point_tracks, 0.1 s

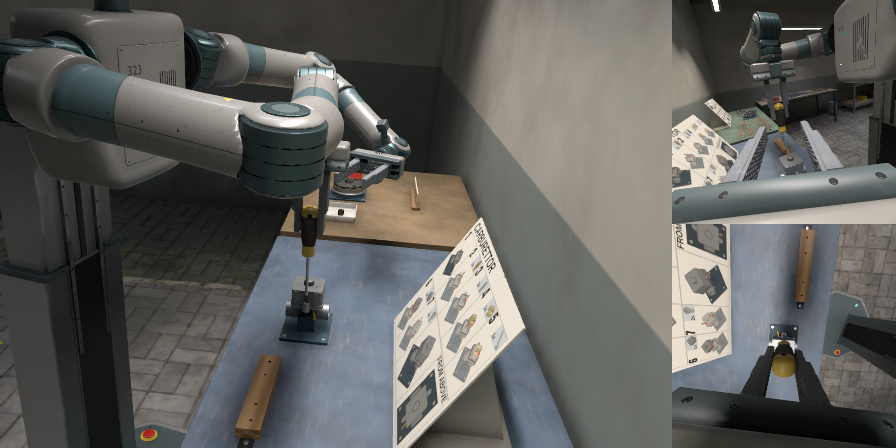R -50 4 1078, -6 93 37, -98 -12 13, 33. L 35 -99 1261, -45 34 -83, -89 -22 39, 56. Base. Camera 660, 6 -93 -37
0: (311.4, 164.0, 1.034)
1: (322.1, 226.5, 1.075)
2: (295.0, 223.3, 1.082)
10: (371.9, 165.1, 1.360)
11: (335.4, 175.4, 1.276)
12: (366.3, 182.0, 1.246)
base: (0.000, 0.000, 0.000)

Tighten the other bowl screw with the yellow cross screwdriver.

0: (312.3, 163.4, 1.034)
1: (314.1, 223.6, 1.083)
2: (304.5, 224.8, 1.074)
10: (371.9, 165.2, 1.360)
11: (335.4, 175.4, 1.276)
12: (366.4, 182.0, 1.246)
